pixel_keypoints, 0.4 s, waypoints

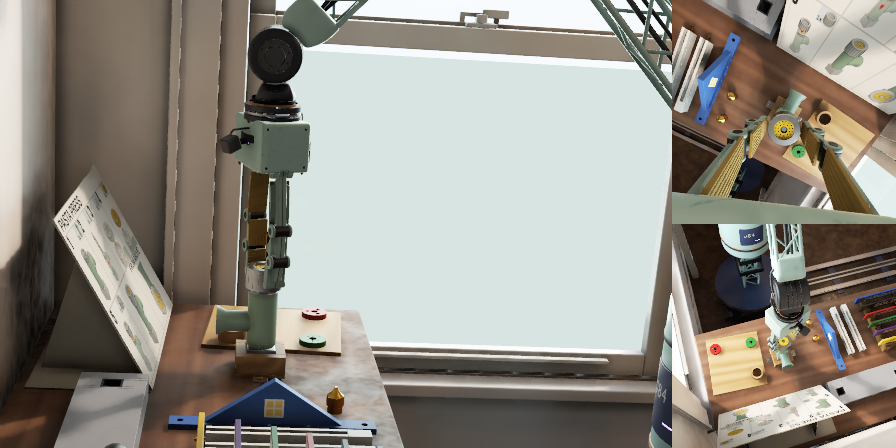R -114 67 1794, -6 97 24, -43 -24 87, 68. Camera 674, 7 -97 -24

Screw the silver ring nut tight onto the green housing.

R432452500453567512405554489
